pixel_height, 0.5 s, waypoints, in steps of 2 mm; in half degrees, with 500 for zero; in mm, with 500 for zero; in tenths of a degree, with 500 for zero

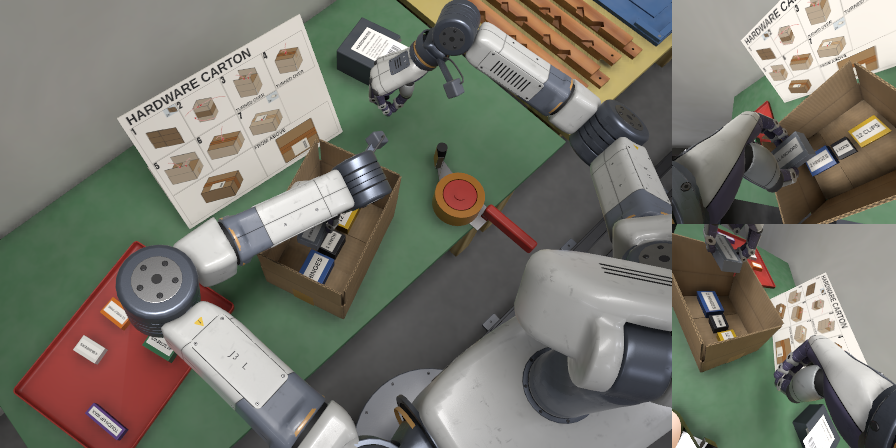R 101 992 648, 4 100 0, -99 4 -11, 0, tips 15 42 123, 22 51 126, 4 50 125, -13 51 122, -28 53 110. L -42 988 406, 6 98 -19, 90 -14 -41, 35, tips 15 -20 124, 23 -71 125, 7 -70 125, -10 -42 56, -22 -41 51. Base. Camera 2030, 0 93 38, 100 0 0

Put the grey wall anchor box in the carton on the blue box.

R389107519t501503499i500497499m500500500r500501500l500500500 L312252465500500499485t501483496i499509498m500510497r500501500l500500500 B500500500
